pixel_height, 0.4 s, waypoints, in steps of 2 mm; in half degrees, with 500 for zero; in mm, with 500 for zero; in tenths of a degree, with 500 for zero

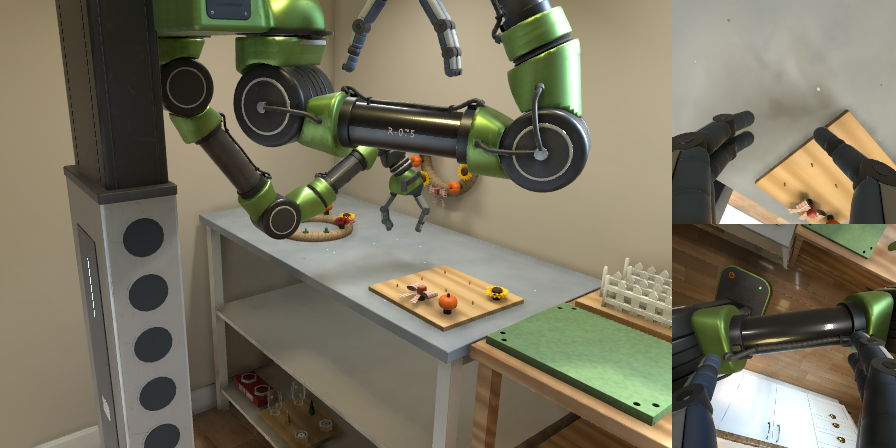R 87 21 807, -1 100 0, 90 1 -44, 126, tips 0 -75 146, 12 74 147, -12 74 147. L 186 458 1479, 0 100 1, 96 1 -27, 60, tips 0 39 146, 12 -38 147, -12 -38 147. Base. Camera 1371, 0 30 96, 100 -1 0

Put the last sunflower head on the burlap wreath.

R399062675 L452241457500505499501t500500500i500500500m500500500 B500500500
